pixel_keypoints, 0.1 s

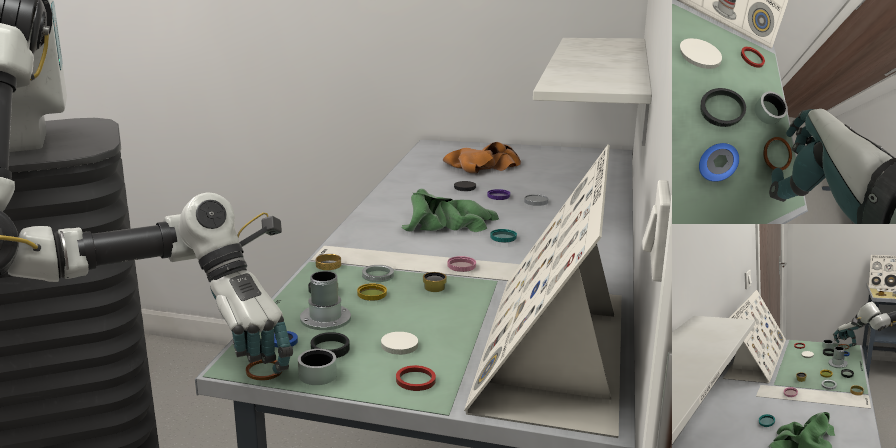R -105 202 1172, 3 94 34, 63 25 -74, 36, tips 15 12 111, 15 82 113, 6 43 74, -10 40 66, -22 39 59. Base. Camera 604, -3 -94 -34

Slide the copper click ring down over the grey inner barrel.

R423599502417700503440723501t500500500i500500500m500500501r500500500l500500500 B500500500
